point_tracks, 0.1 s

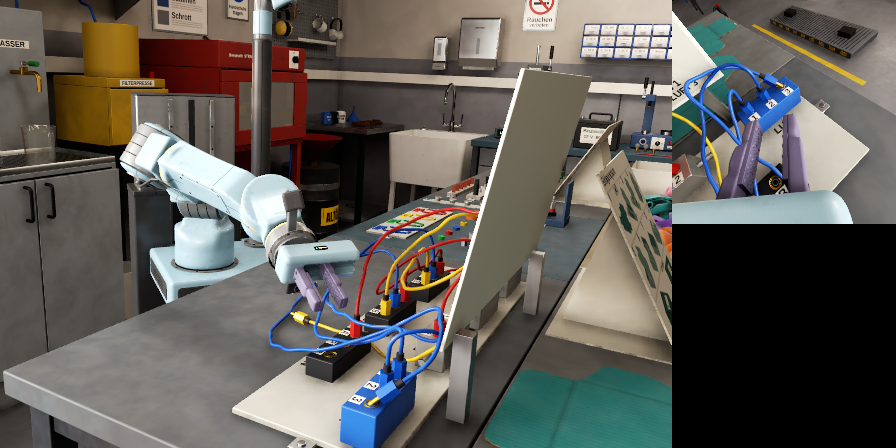R -20 91 728, 38 58 -72, -90 6 -43, 21. Camera 393, 4 -97 -24
0: (286.3, 238.8, 0.814)
1: (334.1, 296.5, 0.736)
2: (302.6, 300.5, 0.719)

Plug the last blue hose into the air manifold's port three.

0: (278.3, 234.7, 0.816)
1: (329.3, 298.0, 0.752)
2: (299.7, 303.1, 0.731)
